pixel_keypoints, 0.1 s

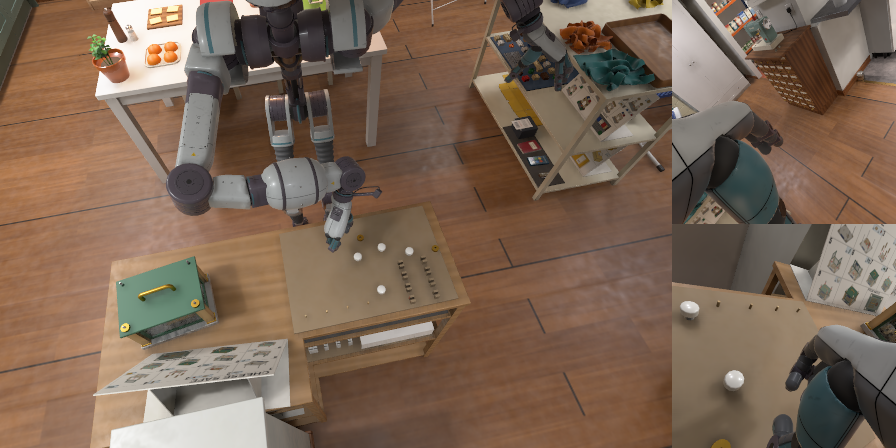R 19 47 1301, 10 44 89, -51 80 -33, 19, tips 24 30 133, 25 85 135, 9 54 93. L 604 -436 1172, 5 51 86, -96 -21 18, 119, tips 22 14 152, 30 -130 154, 6 -130 154. Base. Camera 1210, -4 -52 -86

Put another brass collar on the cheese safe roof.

R515490521522504521514521519t500500500i499500500m500500499 L712232500672281500720290500 B500500500
